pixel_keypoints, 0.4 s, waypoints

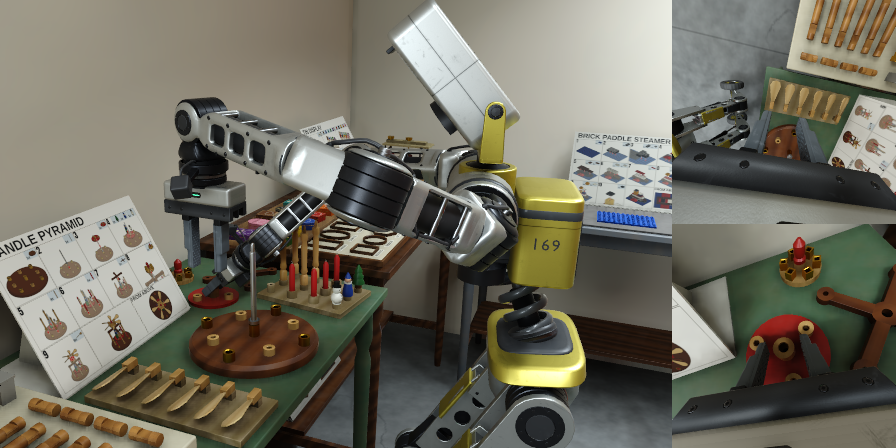R -299 155 1569, -66 56 51, 45 -25 85, 44. L -192 55 953, -2 96 29, -92 -13 36, 36. Base. Camera 642, 2 -96 -29

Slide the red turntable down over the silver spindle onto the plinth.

R406557501370602501386589501 L368436500 B500500500
